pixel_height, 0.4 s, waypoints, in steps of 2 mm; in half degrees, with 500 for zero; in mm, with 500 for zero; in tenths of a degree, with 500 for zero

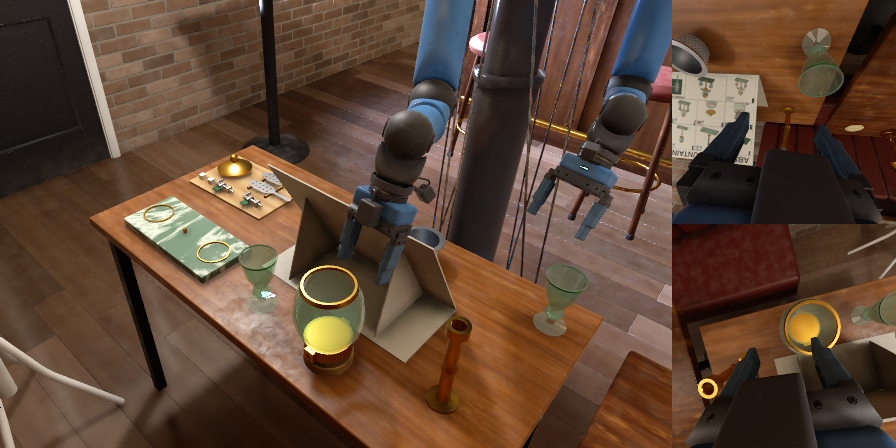R 55 554 641, -27 93 -26, -70 0 72, 74. L 436 572 796, -44 83 -35, 61 -1 -80, 94. Base. Camera 1551, 1 59 80, 100 -2 0

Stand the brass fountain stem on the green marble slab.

R456282500500469500500 L557220489 B500500500
